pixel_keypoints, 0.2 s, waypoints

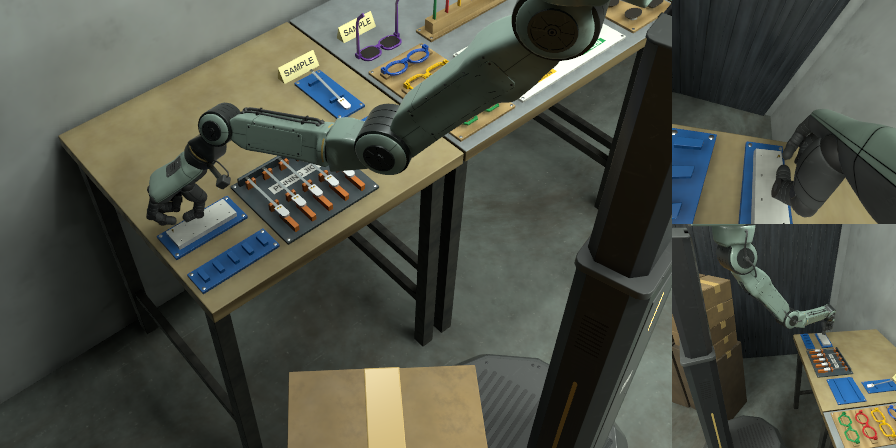R -324 -6 1743, 6 66 75, -99 15 -6, 2, tips 22 41 129, 24 72 131, 8 52 89, -13 48 80. Base. Camera 1324, -5 -66 -75

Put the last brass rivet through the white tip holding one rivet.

R324439497339497497332499497t500500500i500499500m500500500r500500500
